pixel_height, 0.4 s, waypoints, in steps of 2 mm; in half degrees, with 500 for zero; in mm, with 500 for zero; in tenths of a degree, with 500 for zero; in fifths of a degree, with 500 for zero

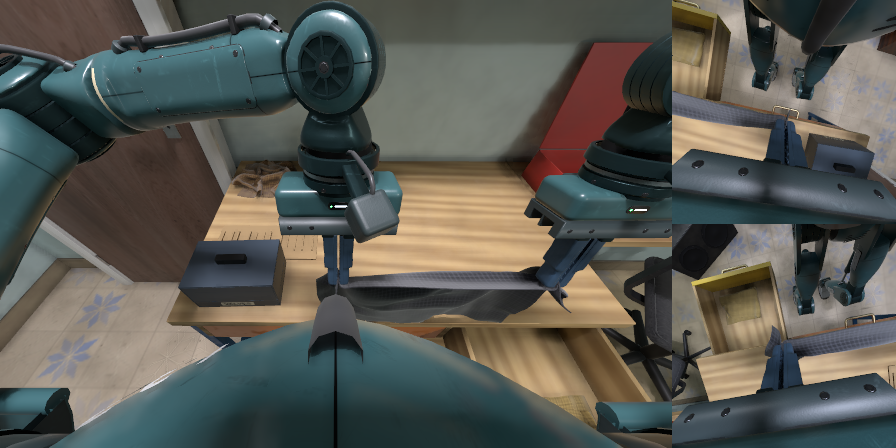R 265 258 144, 0 97 -24, -100 0 -1, 2. L 3 255 146, 0 97 -24, -100 0 0, 2. Base. Head 0 49. Camera 1297, 0 75 66, 100 0 0

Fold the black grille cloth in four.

R550271518500500499498 L337268520500500501498 B500500500
